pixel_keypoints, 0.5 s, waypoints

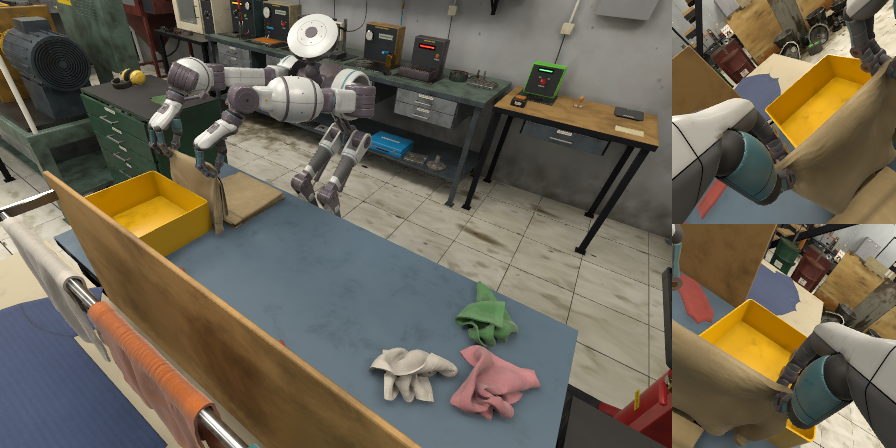R -587 -261 1243, -6 81 59, -56 46 -69, 1, tips 23 51 151, 29 72 154, 6 71 154. L -401 -178 1148, -7 80 60, 77 -34 55, 3, tips 24 -49 151, 29 -73 155, 6 -71 153. Base. Camera 825, 5 -79 -61

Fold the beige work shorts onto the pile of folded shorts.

R339336523346384516343386522t501520492i500482493m500493497 L383362523387414517384415521t501477491i500520492m500507497
